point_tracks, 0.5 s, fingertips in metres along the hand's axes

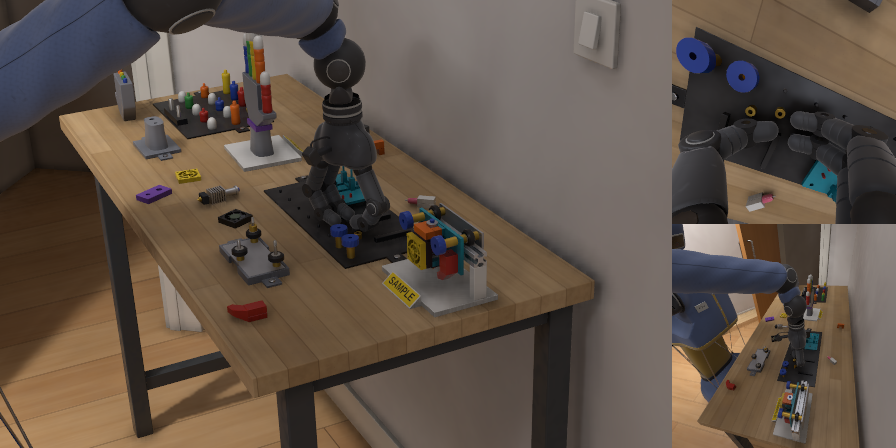R 21 1 1766, 6 90 43, -70 -27 66, 12, tips 0 -18 159, 15 17 160, -15 16 160. Base. Camera 759, -5 -90 -42
0: (344.0, 153.0, 1.714)
1: (355.5, 226.5, 1.755)
2: (341.0, 221.0, 1.776)
3 thumb: (0.000, -0.018, 0.159)
4 index: (0.015, 0.017, 0.160)
5 middle: (-0.015, 0.016, 0.160)
base: (0.000, 0.000, 0.000)

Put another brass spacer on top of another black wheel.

0: (343.9, 153.6, 1.715)
1: (353.2, 226.2, 1.759)
2: (343.1, 222.4, 1.774)
3 thumb: (0.000, -0.013, 0.158)
4 index: (0.015, 0.012, 0.160)
5 middle: (-0.015, 0.011, 0.160)
